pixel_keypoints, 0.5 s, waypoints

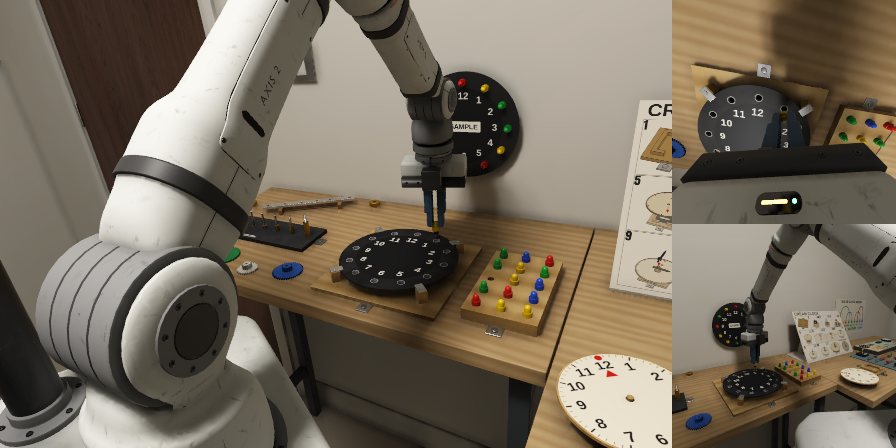R 188 -9 891, 12 89 43, 94 3 -33, 9. Base. Camera 475, -13 -89 -43

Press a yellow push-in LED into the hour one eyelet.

R596414509593503507604504510 B500500500
